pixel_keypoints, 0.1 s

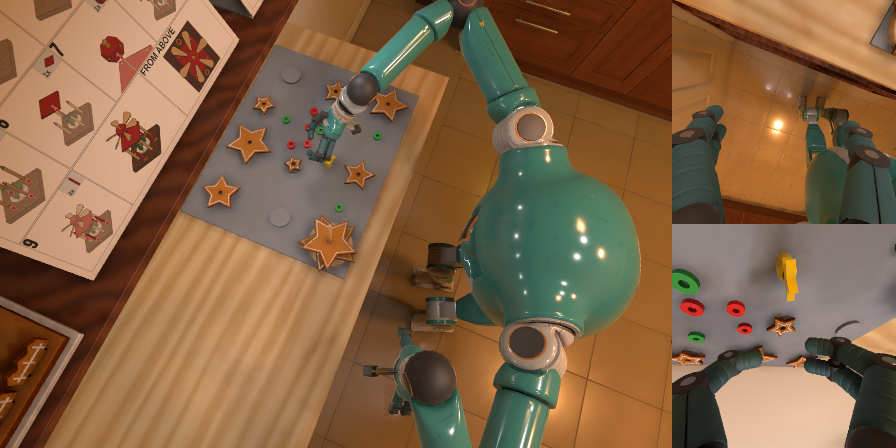R -70 -210 1079, -56 43 71, 16 89 -42, 41, tips 0 -30 129, 12 28 130, -12 28 130. L 127 290 780, -2 31 95, 10 -94 31, 126, tips 0 75 145, 12 -74 147, -12 -74 147. Base. Camera 1058, 2 -31 -95

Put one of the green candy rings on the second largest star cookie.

R487326528462353527466382524t500500500i500501501m500501501 L575720500 B500500500
